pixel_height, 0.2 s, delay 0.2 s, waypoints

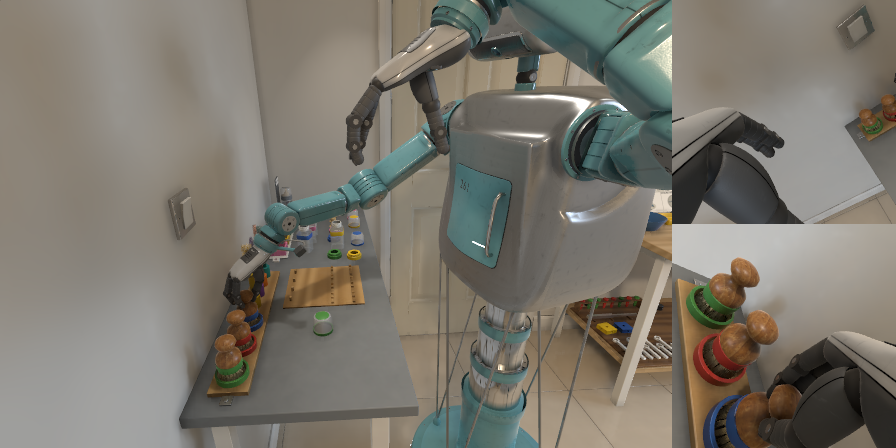R -250 483 733, -16 99 3, -75 -10 -65, 18, tips 15 29 124, 24 60 125, 6 63 124. L 79 78 447, 0 100 0, 98 0 21, 96, tips 15 12 123, 21 -106 124, 4 -106 125. Base. Camera 570, -2 37 93, 100 5 0

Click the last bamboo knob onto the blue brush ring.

R244297093500500499485t503524491i498488496m499489496 L398148491500500500500 B500500500
